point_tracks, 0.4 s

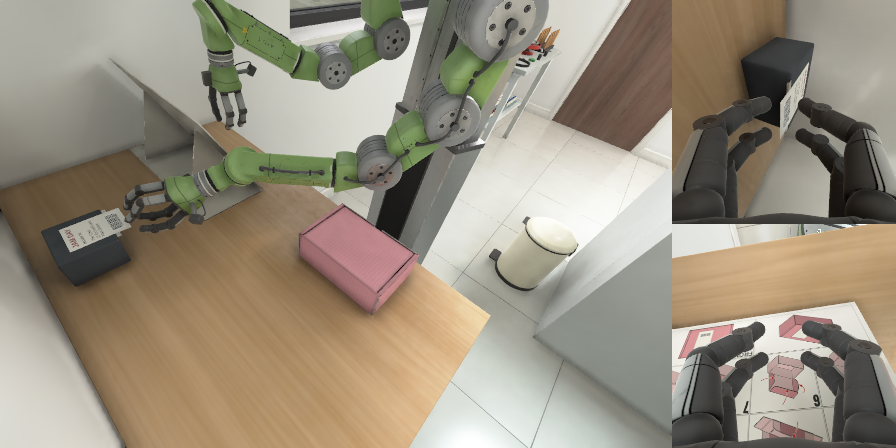R -300 -294 873, -12 69 72, 64 60 -47, 36, tips 18 -26 147, 18 26 147, -18 26 147, -18 -25 147. L -436 -16 685, -89 45 -6, -17 -46 -87, 26, tips 18 21 146, 18 -21 147, -18 -21 147, -18 21 146. Base. Camera 619, 11 -69 -72
0: (222.4, 74.3, 0.787)
1: (223.6, 113.8, 0.886)
2: (233.2, 122.7, 0.860)
3: (0.018, -0.026, 0.147)
4: (0.018, 0.026, 0.147)
5: (-0.018, 0.026, 0.147)
6: (-0.018, -0.025, 0.147)
10: (187.3, 191.7, 0.692)
11: (129.5, 210.7, 0.666)
12: (144.6, 220.5, 0.705)
13: (0.018, 0.021, 0.146)
14: (0.018, -0.021, 0.147)
15: (-0.018, -0.021, 0.147)
16: (-0.018, 0.021, 0.146)
base: (0.000, 0.000, 0.000)

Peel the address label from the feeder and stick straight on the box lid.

0: (221.8, 74.5, 0.787)
1: (223.1, 114.1, 0.886)
2: (232.7, 123.0, 0.860)
6: (-0.018, -0.026, 0.147)
10: (172.0, 195.3, 0.692)
11: (113.7, 214.5, 0.665)
12: (129.7, 224.2, 0.705)
